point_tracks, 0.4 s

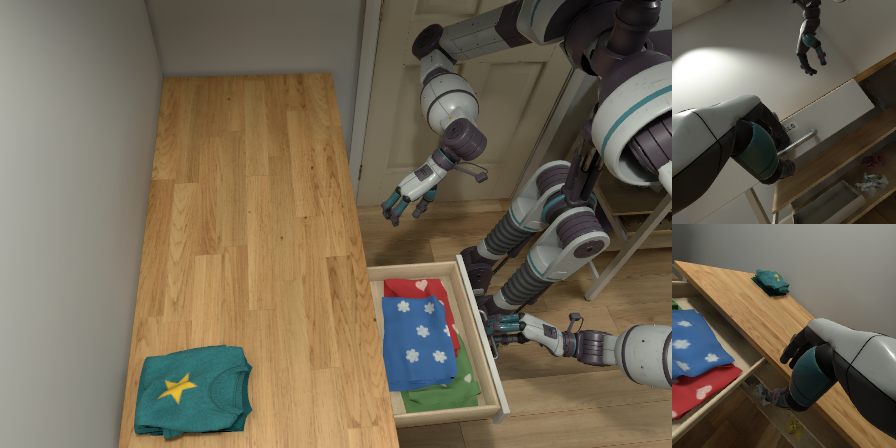R 186 -23 1439, -18 65 74, -88 23 -41, 50, tips 22 23 153, 30 93 154, 6 93 154. L 420 295 1443, -80 27 54, 58 57 58, 32, tips 21 -32 153, 30 -84 154, 6 -84 155. Base. Camera 2019, 5 -61 -79
0: (417.9, 182.7, 1.350)
1: (415.7, 211.5, 1.453)
2: (393.9, 217.4, 1.425)
3: (0.022, 0.023, 0.153)
4: (0.030, 0.093, 0.154)
5: (0.006, 0.093, 0.154)
10: (536.9, 325.6, 1.379)
11: (496.1, 337.7, 1.458)
12: (488.0, 329.0, 1.428)
13: (0.021, -0.032, 0.153)
14: (0.030, -0.084, 0.154)
15: (0.006, -0.084, 0.155)
base: (0.000, 0.000, 0.000)

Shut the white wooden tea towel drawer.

0: (417.8, 182.8, 1.350)
1: (415.6, 211.5, 1.454)
2: (393.7, 217.4, 1.425)
3: (0.022, 0.022, 0.153)
4: (0.030, 0.092, 0.154)
10: (536.2, 325.7, 1.379)
11: (494.5, 336.7, 1.454)
12: (488.5, 330.3, 1.433)
13: (0.021, -0.037, 0.153)
14: (0.030, -0.075, 0.155)
15: (0.006, -0.073, 0.154)
